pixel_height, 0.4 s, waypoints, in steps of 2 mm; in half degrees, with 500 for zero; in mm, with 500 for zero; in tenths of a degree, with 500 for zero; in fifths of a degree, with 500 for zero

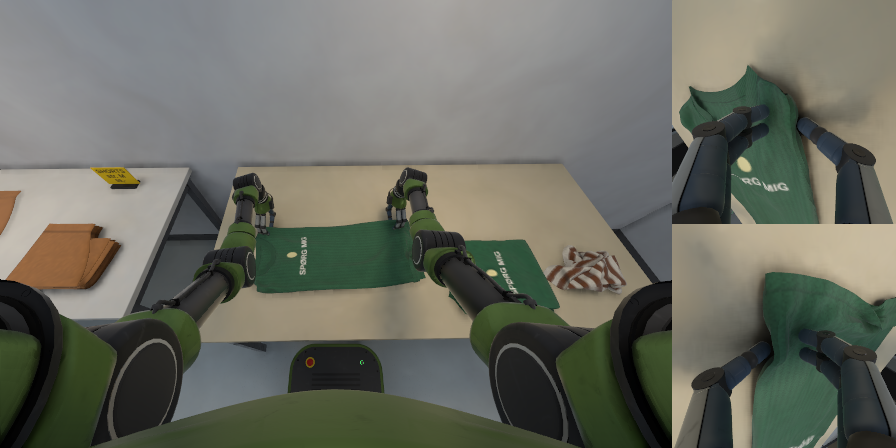R 247 846 541, 0 91 -42, 34 -40 -85, 31, tips 0 -24 145, 12 24 147, -12 24 146. L -285 845 514, 0 90 -43, 27 41 87, 31, tips 0 24 145, 12 -24 147, -12 -24 147. Base. Head 0 57. Camera 1671, 0 84 54, 100 0 0

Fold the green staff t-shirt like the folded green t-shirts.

R394218425500500500514t500491501i500503500m500503500 L266223426500500500513t500508500i500497500m500496500 E499500
